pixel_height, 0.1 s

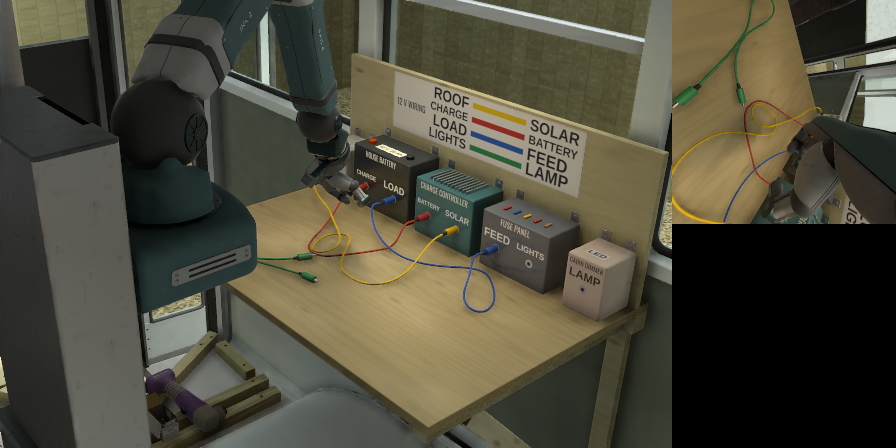R 48 688 1495, 63 78 3, -43 31 85, 30, tips 16 16 107, 16 78 107, 6 44 74. Base. Camera 806, 0 44 90, 100 -1 0

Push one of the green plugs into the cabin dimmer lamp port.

R331209111515504504501t500500500i500500500m500500500 B500500500
